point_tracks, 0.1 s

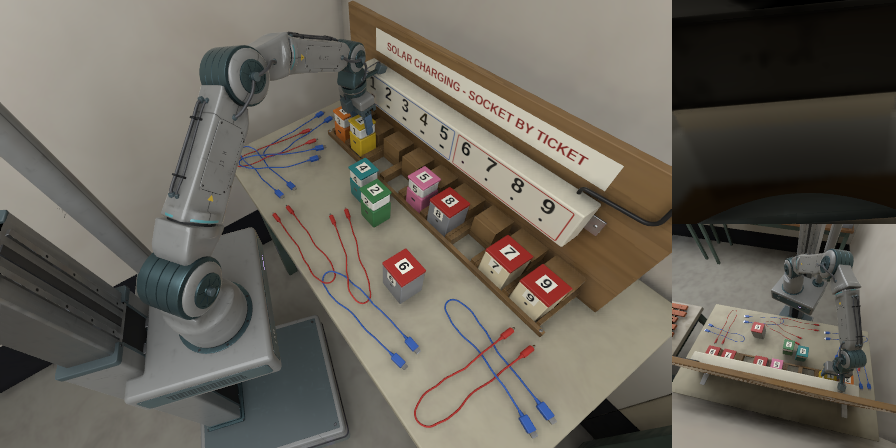R 79 -300 1047, 22 52 83, 54 64 -55, 62. Base. Camera 784, -10 -59 -80
0: (354.3, 90.0, 0.948)
1: (353.5, 116.8, 1.069)
2: (369.3, 130.0, 1.025)
base: (0.000, 0.000, 0.000)

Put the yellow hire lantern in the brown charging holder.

0: (354.5, 94.5, 0.959)
1: (354.9, 121.3, 1.077)
2: (368.3, 132.7, 1.039)
